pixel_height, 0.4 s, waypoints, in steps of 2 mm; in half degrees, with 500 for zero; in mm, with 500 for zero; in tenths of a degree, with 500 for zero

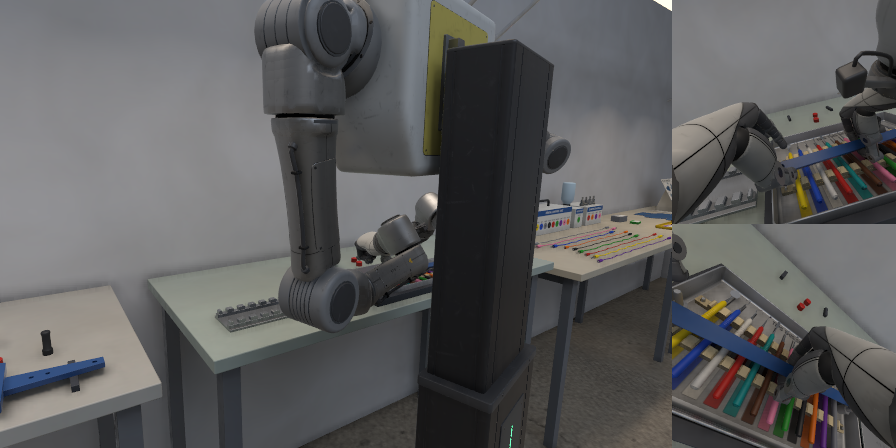R 230 384 1216, 12 99 -8, -51 13 85, 0, tips 19 47 122, 20 55 123, 7 49 67, -11 46 60. L 117 319 1106, 14 84 53, 62 34 -70, 19, tips 15 -26 134, 16 -76 135, 7 -47 80, -11 -43 71. Base. Camera 1261, 0 18 98, 100 -2 0

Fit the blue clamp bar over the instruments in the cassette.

R408274439500500500500t500507497i501493496m500499501r500500500 L377271457503500503499t500500500i499500500m500500499r500500501 B500500500
